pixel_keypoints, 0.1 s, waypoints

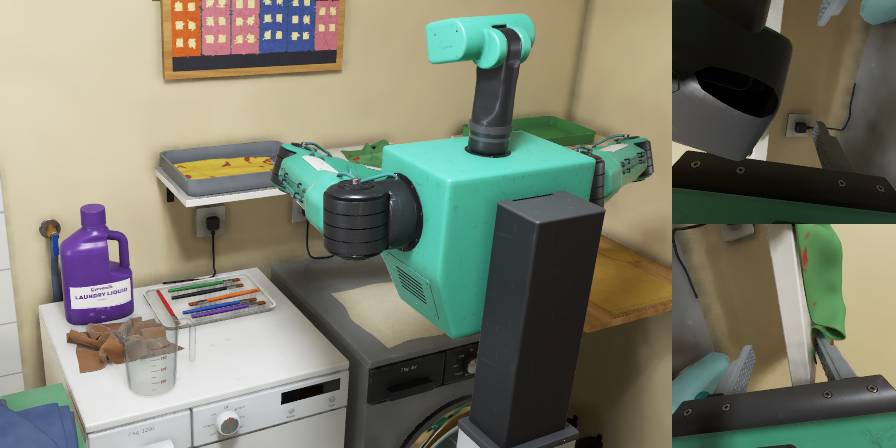R 236 -131 2215, -57 -10 81, -8 -98 -18, 70. L 145 -98 2121, -35 -13 93, 2 99 15, 70. Base. Camera 991, 5 -93 -38

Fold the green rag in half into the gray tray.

R616435496588454496585409497 L573451501554467500553421501 B500500500
